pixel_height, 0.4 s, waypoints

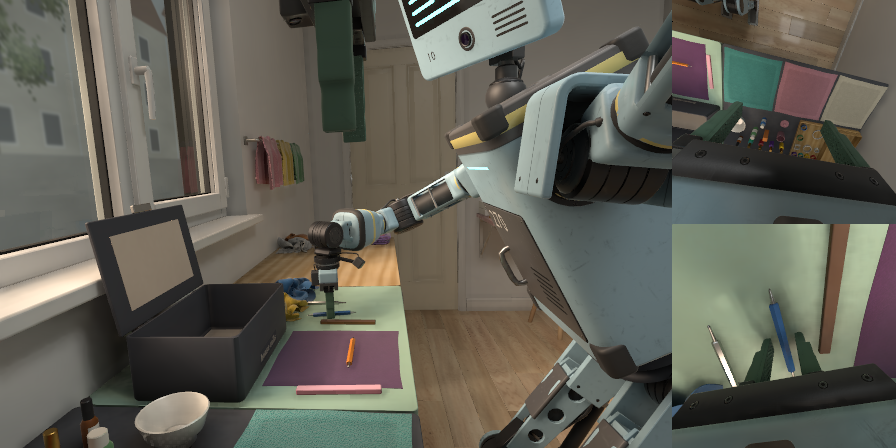R -35 377 1031, 1 100 0, 3 0 -100, 31. L 11 -35 319, 0 100 0, -13 0 -99, 110. Base. Camera 389, -1 14 99, 100 5 0

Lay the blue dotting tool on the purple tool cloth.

R330310012500500500469
